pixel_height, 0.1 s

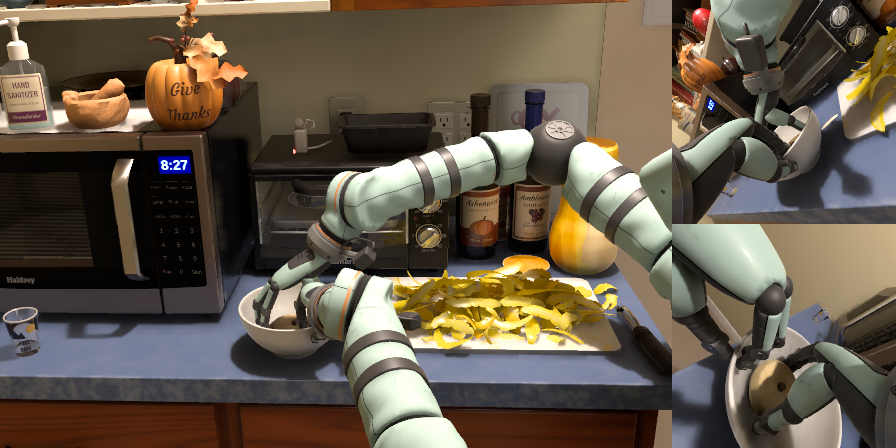R -76 504 935, 0 100 0, -100 0 -6, 73, tips 12 -3 105, 18 83 105, 3 82 105. L -47 483 871, -19 90 40, 38 44 -81, 1, tips 13 -36 104, 17 -49 105, 3 -50 106. Camera 541, -1 35 94, 100 4 0

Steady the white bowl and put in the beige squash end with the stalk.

R294316049500500500505t500497500i500503500m500504500 L313333057500500500499t500497499i501502499m500503499
